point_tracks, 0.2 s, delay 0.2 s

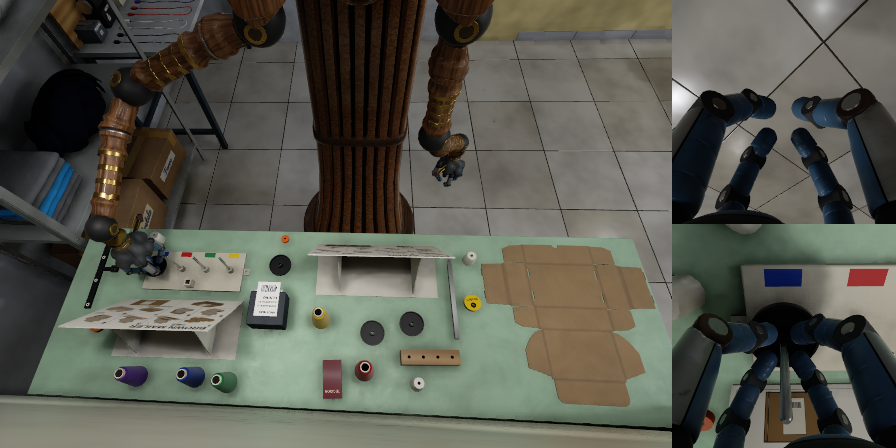R -652 142 1264, 5 46 89, 67 64 -37, 26, tips 0 -23 178, 23 0 178, 0 23 178, -23 -1 179. L 564 -233 1840, 5 46 89, -100 -3 7, 30, tips 0 24 178, 25 0 179, 0 -25 179, -25 0 179. Base. Camera 1975, -5 -46 -89
0: (132.5, 249.7, 1.158)
1: (148.2, 258.7, 1.273)
2: (154.3, 267.5, 1.256)
3: (0.000, -0.023, 0.178)
4: (0.023, 0.000, 0.178)
5: (0.000, 0.023, 0.178)
6: (-0.023, -0.001, 0.179)
10: (449.7, 163.8, 1.734)
11: (439.4, 177.8, 1.842)
12: (449.1, 178.0, 1.839)
13: (0.000, 0.024, 0.178)
14: (0.025, 0.000, 0.179)
15: (0.000, -0.025, 0.179)
16: (-0.025, 0.000, 0.179)
base: (0.000, 0.000, 0.000)

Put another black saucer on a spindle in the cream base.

0: (117.4, 238.6, 1.084)
1: (135.3, 248.9, 1.199)
2: (142.0, 258.7, 1.181)
3: (0.000, -0.024, 0.179)
4: (0.024, 0.000, 0.179)
6: (-0.024, 0.000, 0.179)
10: (449.7, 163.7, 1.734)
11: (439.3, 177.8, 1.842)
12: (449.2, 178.0, 1.839)
13: (0.000, 0.025, 0.178)
